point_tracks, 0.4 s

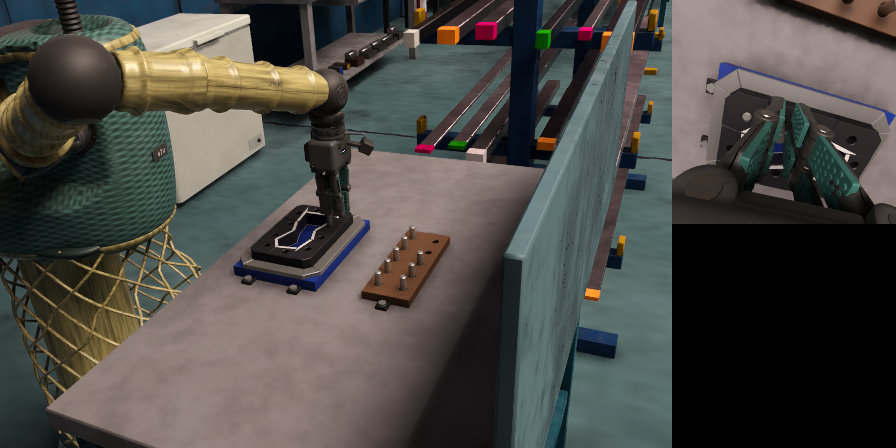R -3 -38 1335, 8 88 47, -44 45 -78, 10. Base. Camera 687, -8 -88 -47
0: (328.8, 147.7, 1.279)
1: (337.0, 200.7, 1.347)
2: (330.3, 207.2, 1.324)
base: (0.000, 0.000, 0.000)

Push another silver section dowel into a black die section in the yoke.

0: (329.7, 158.5, 1.291)
1: (336.7, 211.7, 1.355)
2: (332.4, 216.0, 1.339)
